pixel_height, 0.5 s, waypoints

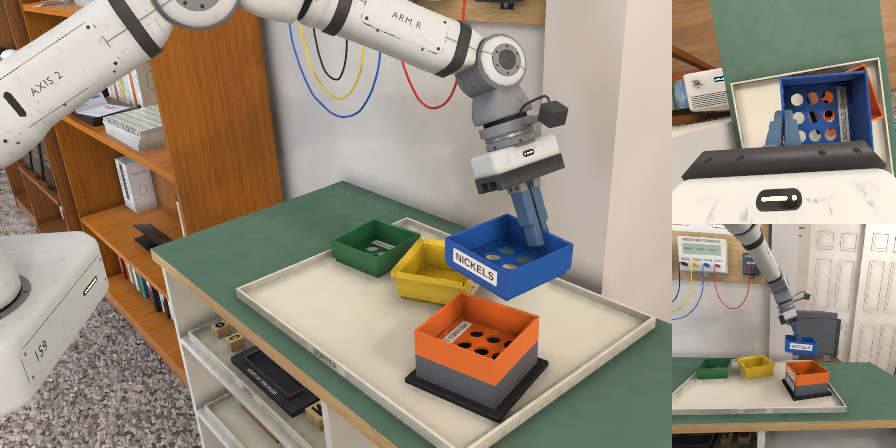R 226 383 762, 21 92 -34, -85 0 -53, 2. Camera 537, -4 41 91, 100 9 0

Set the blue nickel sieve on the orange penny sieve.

R538258149496568498498
